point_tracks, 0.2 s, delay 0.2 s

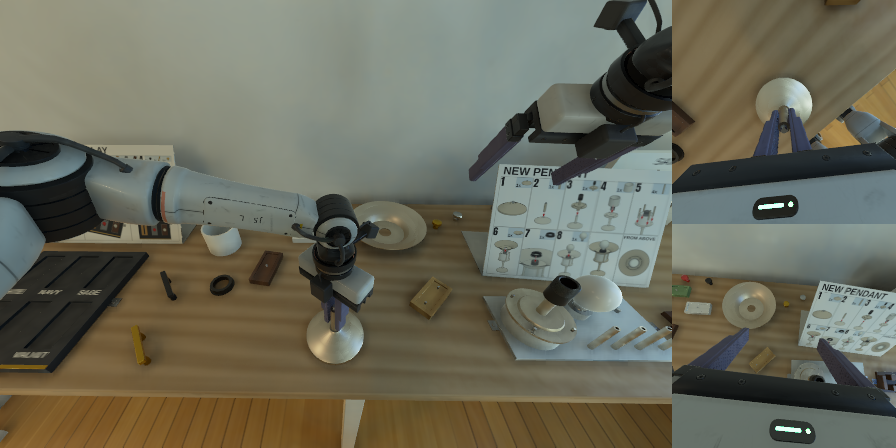R 311 -86 416, 5 28 96, 100 6 -7, 128. L -2 197 503, 0 78 63, 78 39 -49, 17. Base. Head 0 39. Camera 537, 0 -78 -63
0: (580.7, 127.1, 0.301)
1: (471.7, 171.0, 0.421)
2: (562.3, 175.2, 0.410)
10: (333.7, 281.9, 0.428)
11: (341.0, 323.3, 0.494)
12: (327.1, 312.8, 0.512)
base: (0.000, 0.000, 0.000)
head: (0.000, 0.681)

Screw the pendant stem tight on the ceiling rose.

0: (580.3, 127.1, 0.301)
1: (471.5, 171.0, 0.422)
2: (562.0, 175.2, 0.411)
10: (334.2, 283.2, 0.430)
11: (334.3, 323.5, 0.498)
12: (334.4, 314.5, 0.514)
